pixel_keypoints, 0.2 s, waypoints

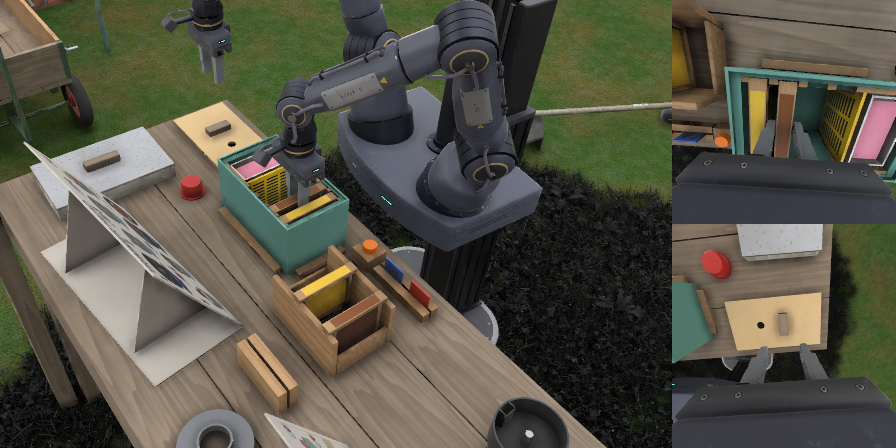R -281 -346 1555, -4 71 71, -61 -58 54, 45. L -75 -55 1357, -4 71 71, -61 -58 54, 25. Base. Camera 1049, 4 -71 -71

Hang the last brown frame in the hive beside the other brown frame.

R372202500 L462379494 B500500500
